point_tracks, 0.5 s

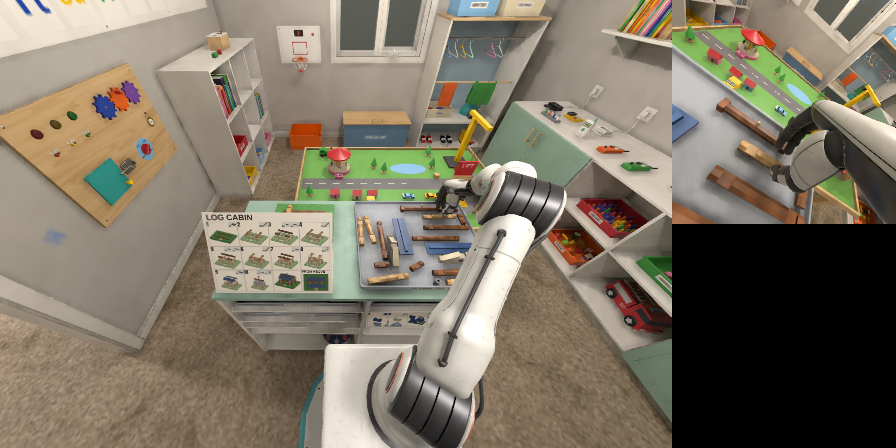R 483 -67 1006, 0 67 74, -3 -74 67, 29, tips 22 41 177, 34 91 178, 9 92 178, -14 57 94, -30 56 84. Base. Head 0 48. Camera 774, 0 -67 -74
0: (453.0, 186.8, 0.918)
1: (444.5, 211.8, 0.990)
2: (440.7, 204.3, 1.023)
3: (0.022, 0.041, 0.177)
4: (0.034, 0.091, 0.178)
5: (0.009, 0.092, 0.178)
6: (-0.014, 0.057, 0.094)
7: (-0.030, 0.056, 0.084)
base: (0.000, 0.000, 0.000)
head: (0.001, 0.837)

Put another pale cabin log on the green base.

0: (452.0, 186.6, 0.918)
1: (443.9, 211.5, 0.991)
2: (440.0, 204.0, 1.023)
3: (0.021, 0.041, 0.177)
4: (0.034, 0.092, 0.178)
6: (-0.014, 0.057, 0.093)
head: (-0.001, 0.836)
